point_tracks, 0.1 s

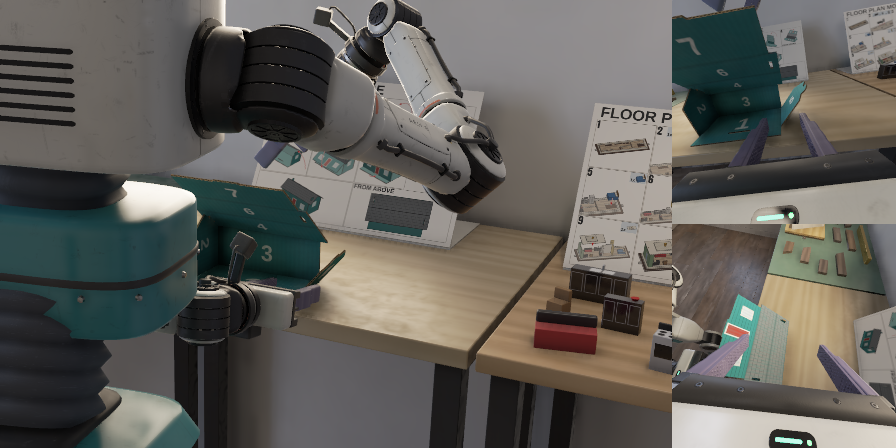R -77 -114 1452, -62 65 44, 39 -24 89, 128. L -65 97 1386, 37 -5 93, 92 13 -36, 58. Base. Camera 501, 4 -96 -27
0: (333.0, 92.1, 1.399)
1: (262.7, 156.8, 1.386)
2: (304.7, 140.5, 1.518)
10: (253.8, 299.6, 1.274)
11: (315.2, 293.7, 1.372)
12: (266.4, 285.1, 1.400)
base: (0.000, 0.000, 0.000)

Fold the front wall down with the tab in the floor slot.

0: (332.5, 92.5, 1.399)
1: (262.0, 157.2, 1.386)
2: (304.2, 140.7, 1.518)
10: (264.6, 300.7, 1.279)
11: (325.5, 295.0, 1.376)
12: (276.8, 286.1, 1.405)
